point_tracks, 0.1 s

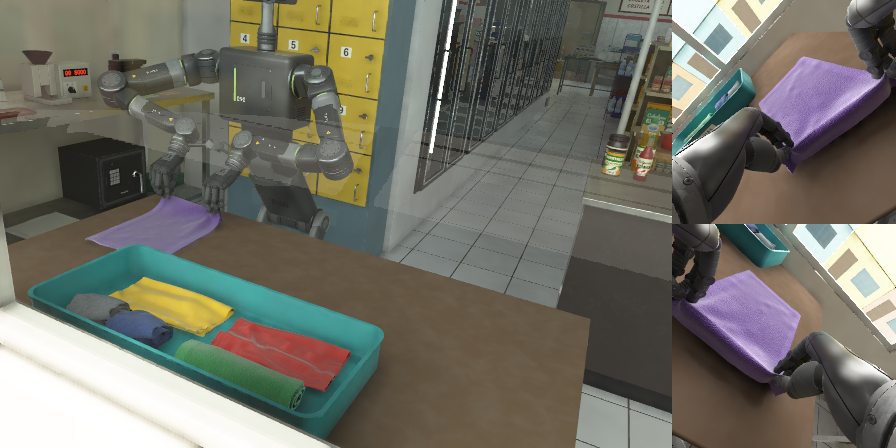R -536 -93 1711, -15 95 27, -34 20 -92, 0, tips 14 38 124, 22 51 126, 4 50 126, -12 47 122, -28 49 109. L -374 -47 1637, -15 95 27, 56 -14 82, 0, tips 13 -46 122, 23 -54 125, 4 -58 126, -13 -49 122, -28 -51 109. Base. Camera 1463, 9 -92 -38
0: (168.7, 156.4, 1.679)
1: (168.1, 193.1, 1.720)
2: (164.1, 194.1, 1.702)
3: (0.014, 0.038, 0.124)
4: (0.022, 0.051, 0.126)
5: (0.004, 0.050, 0.126)
6: (-0.012, 0.047, 0.122)
7: (-0.028, 0.049, 0.109)
10: (215.7, 168.9, 1.605)
11: (214.5, 207.2, 1.646)
12: (209.6, 207.9, 1.629)
13: (0.013, -0.046, 0.122)
14: (0.023, -0.054, 0.125)
15: (0.004, -0.058, 0.126)
16: (-0.013, -0.049, 0.122)
17: (-0.028, -0.051, 0.109)
base: (0.000, 0.000, 0.000)

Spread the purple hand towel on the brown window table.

0: (173.0, 160.0, 1.701)
1: (172.1, 196.3, 1.741)
2: (168.2, 197.2, 1.723)
3: (0.020, 0.074, 0.105)
4: (0.019, 0.029, 0.115)
5: (0.005, 0.039, 0.119)
7: (-0.028, 0.050, 0.109)
10: (219.9, 172.5, 1.627)
11: (218.4, 210.3, 1.667)
12: (213.6, 211.0, 1.650)
13: (0.020, -0.073, 0.106)
14: (0.020, -0.036, 0.117)
15: (0.005, -0.044, 0.120)
16: (-0.013, -0.050, 0.122)
